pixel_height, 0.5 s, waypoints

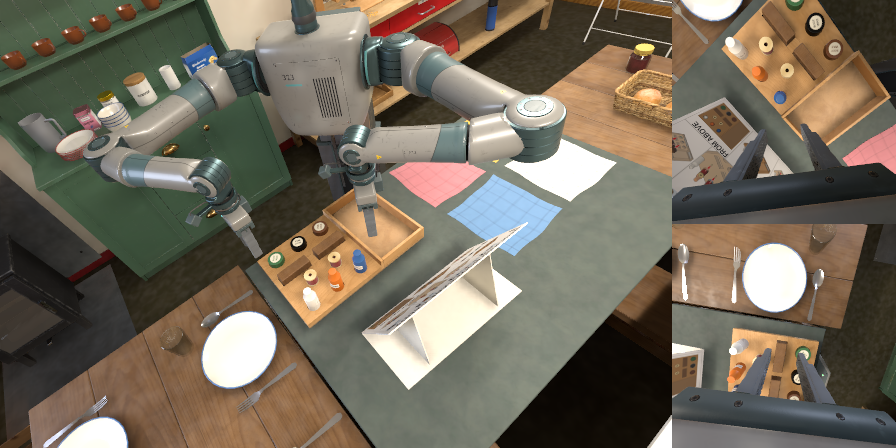R -380 747 603, -1 100 0, -62 0 78, 47. L -53 754 643, -1 100 0, -8 0 100, 62. Base. Camera 985, -15 75 65, 98 19 0

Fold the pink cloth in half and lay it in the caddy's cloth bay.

R287234246501545499500 L393219252499518499492
